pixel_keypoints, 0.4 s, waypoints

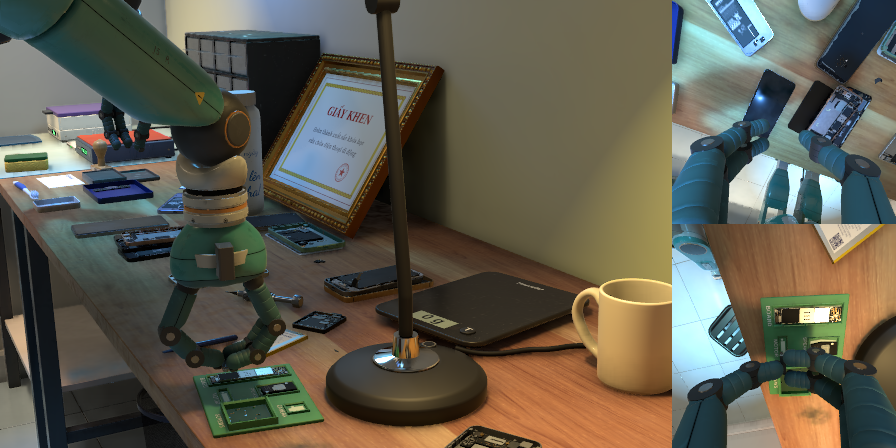R -108 139 900, 3 97 25, 96 -9 27, 0, tips 0 -10 129, 12 7 131, -12 7 131. L -340 -138 1533, 2 97 24, 73 15 -67, 32, tips 0 25 145, 12 -24 146, -12 -24 147. Base. Camera 391, -2 -97 -25

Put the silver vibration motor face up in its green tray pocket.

R382540500380718500400714500t500503498i500497499m500497498 L289265500305376499285372501t500500500i500500500m500500500 B500500500
